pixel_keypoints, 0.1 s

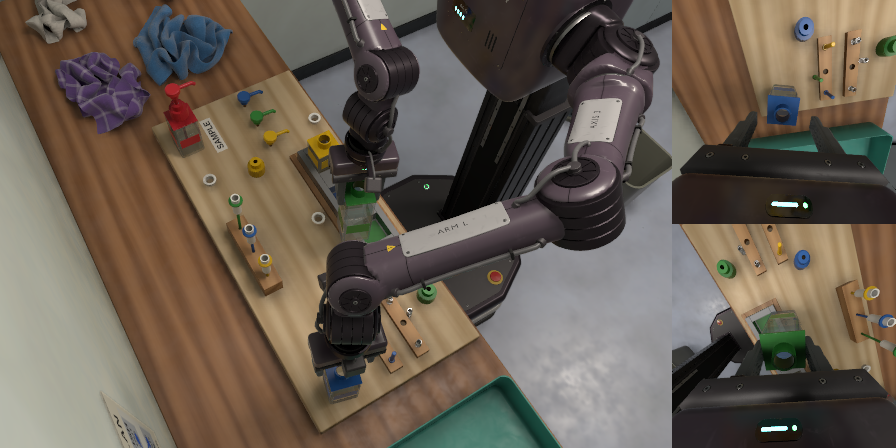R 40 -52 1107, -6 55 83, -98 12 -15, 55. L 14 225 1000, -3 47 88, 96 -22 16, 76. Base. Camera 1168, 3 -48 -88

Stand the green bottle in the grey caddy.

R539387504549445505514458500 L511670500 B500500500
